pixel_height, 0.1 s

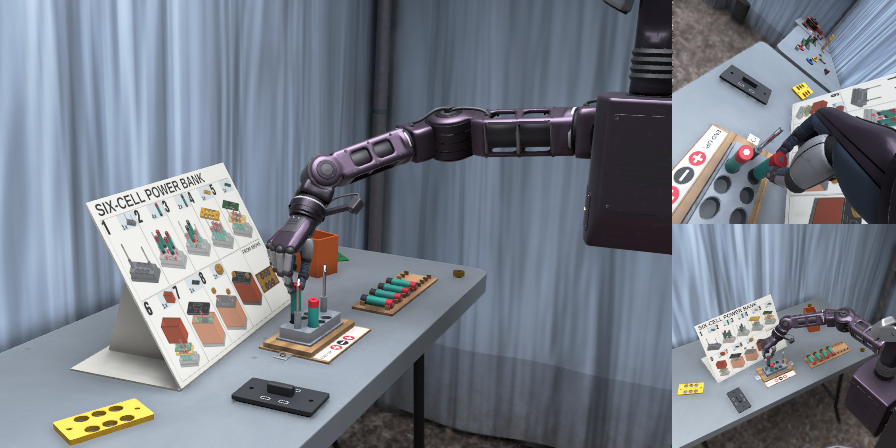R -56 406 1240, 4 100 -8, -56 -4 -83, 7, tips 13 25 104, 13 51 106, 6 37 54, -9 35 49, -18 34 44. Base. Camera 505, 1 23 97, 100 -3 0

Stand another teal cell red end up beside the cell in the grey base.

R294292086500500500493t500507498i501492498m500500500r500500500l500500500 B500500500
